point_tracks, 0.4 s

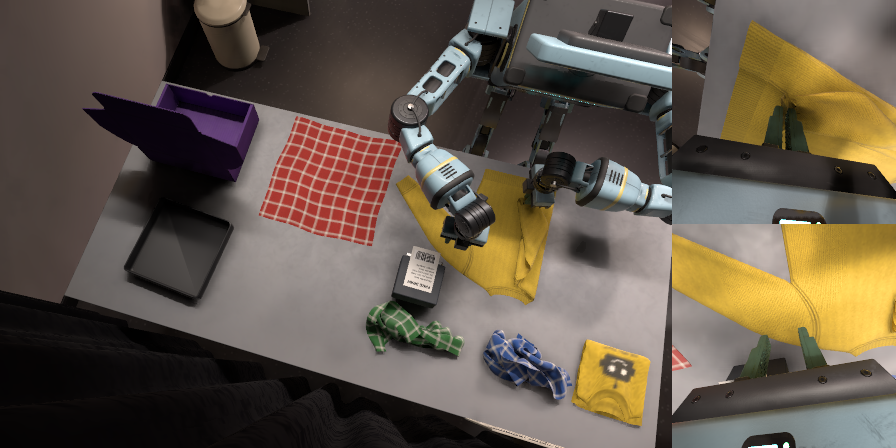R 334 48 1306, 4 30 95, 96 25 -12, 40. L 565 -74 1382, 4 30 95, -6 95 -29, 6. Base. Camera 2142, -4 -30 -95
0: (465.6, 227.8, 1.191)
1: (445.3, 237.8, 1.309)
2: (466.8, 243.2, 1.302)
10: (543.8, 182.3, 1.268)
11: (528.5, 202.0, 1.378)
12: (528.0, 193.6, 1.386)
base: (0.000, 0.000, 0.000)

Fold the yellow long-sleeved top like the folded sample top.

10: (545.0, 177.1, 1.255)
11: (530.1, 201.0, 1.362)
12: (528.3, 185.4, 1.376)
